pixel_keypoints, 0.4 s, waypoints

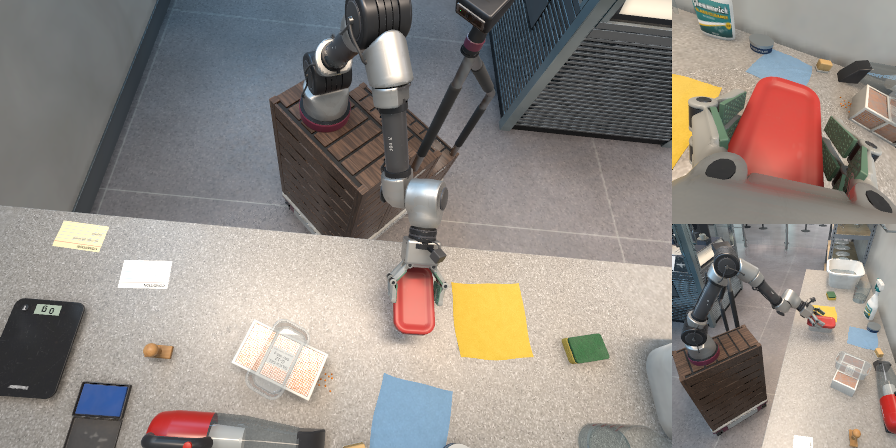R 190 179 871, -8 98 17, -100 -8 -4, 97. Camera 971, 7 -39 -92

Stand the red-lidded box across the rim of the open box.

R563538383587610408538618397
